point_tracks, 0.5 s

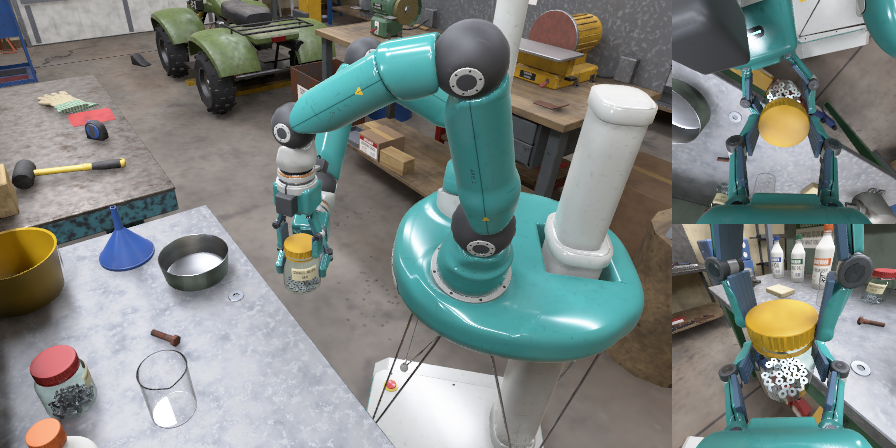R -66 83 917, -14 72 -68, -99 -8 12, 69. L -66 38 890, 0 83 56, 90 25 -36, 59. Camera 657, 0 -83 -56
0: (311.2, 221.8, 0.999)
1: (323.5, 269.2, 0.911)
2: (277.2, 264.8, 0.922)
10: (296.3, 186.9, 0.822)
11: (318.2, 249.3, 0.876)
12: (280.7, 237.8, 0.905)

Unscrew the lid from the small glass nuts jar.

0: (310.9, 221.2, 0.997)
1: (320.6, 268.4, 0.911)
2: (279.2, 264.6, 0.920)
10: (296.2, 183.9, 0.820)
11: (318.4, 240.1, 0.889)
12: (280.1, 241.6, 0.886)
